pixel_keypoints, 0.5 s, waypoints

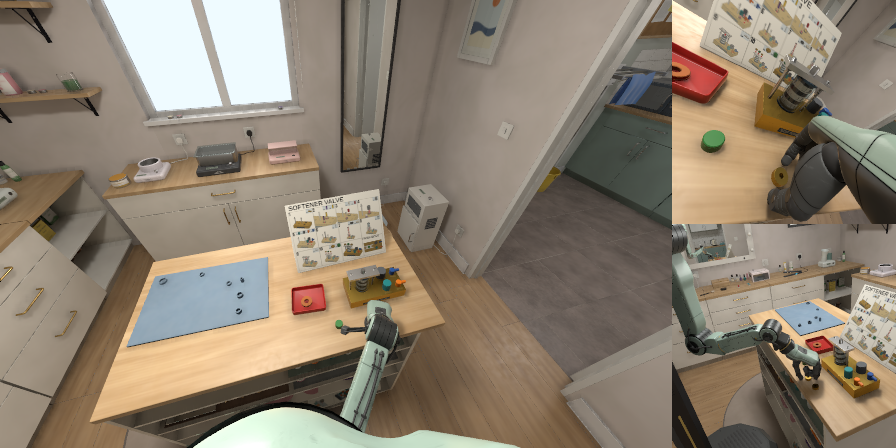R 128 364 852, 1 74 67, 23 -65 72, 24, tips 19 26 148, 20 86 150, 8 52 89, -14 48 80. Camera 860, -1 -75 -67

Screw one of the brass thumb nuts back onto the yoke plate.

R538625500534658505535644495t500506500i500494500m499500500r500500500
